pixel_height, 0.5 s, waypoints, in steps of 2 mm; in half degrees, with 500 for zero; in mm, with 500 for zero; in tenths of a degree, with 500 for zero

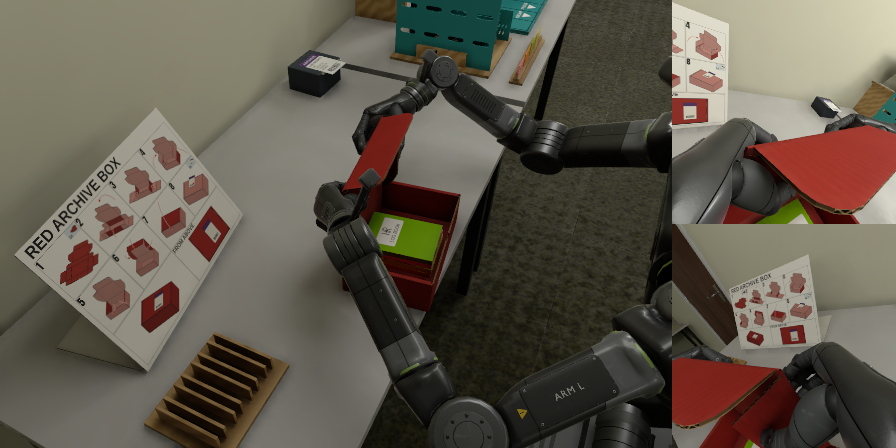R 59 680 919, -16 47 -87, -98 0 18, 46, tips 14 6 124, 21 68 125, 4 67 125, -13 66 122, -27 69 109. L 17 681 787, 48 48 73, 82 4 -57, 7, tips 16 -36 123, 21 -59 125, 4 -57 124, -13 -58 120, -27 -64 109. Base. Camera 1647, -2 69 72, 100 3 0

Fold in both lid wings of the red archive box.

R377149483500499500477t501503500i500492500m500489500r500489500l500490500 L357194483500501500493t498478491i500515495m500506498r500500500l500500500 B500500500
